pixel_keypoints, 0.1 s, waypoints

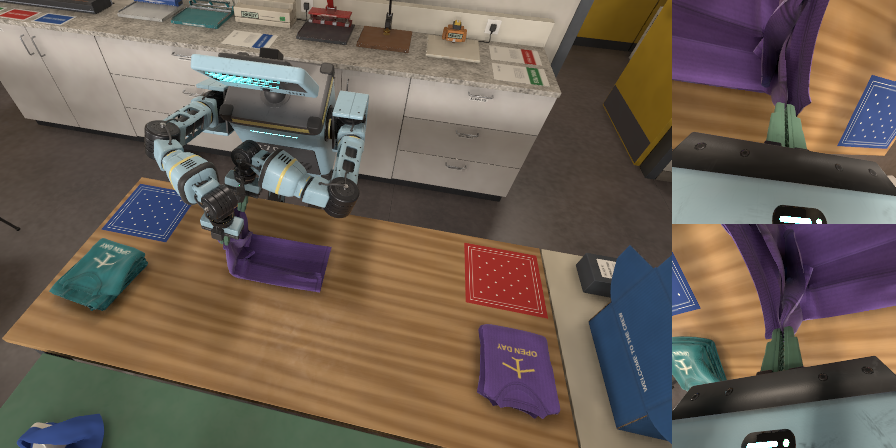R -343 50 1151, -18 52 83, 95 30 2, 4. L -315 -57 1247, -23 72 65, -96 -29 -1, 2. Base. Camera 1865, 4 -67 -74

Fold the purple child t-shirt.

R386492500387522500392523500 L408430501405473500408474500 B500528500
